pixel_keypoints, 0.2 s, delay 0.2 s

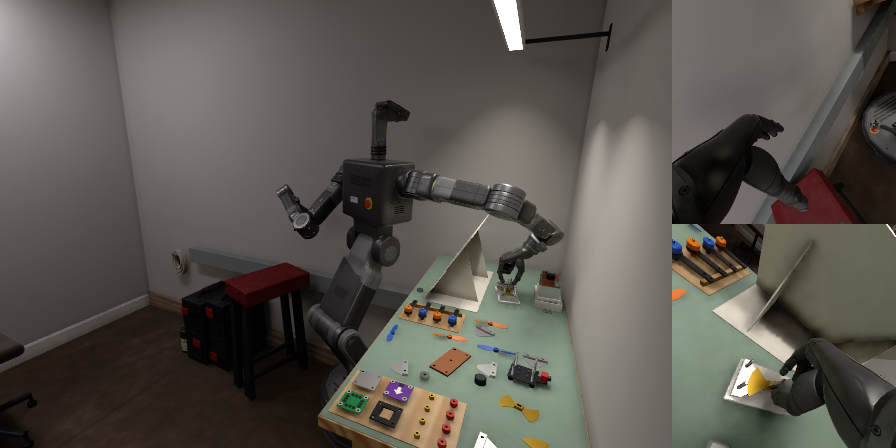R 642 210 1341, 0 97 25, -88 -12 46, 12, tips 15 28 124, 16 66 125, 6 44 74, -10 40 66, -22 39 59. L -166 18 1942, 0 97 25, -84 14 -53, 96, tips 15 12 123, 21 -106 124, 4 -106 125, -13 -107 122, -28 -104 102. Base. Camera 1463, 0 -97 -25

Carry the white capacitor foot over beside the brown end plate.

R673544503674591503665588503t500501499i499500500m500500500r500500500l501500501 L468471500 B500500500
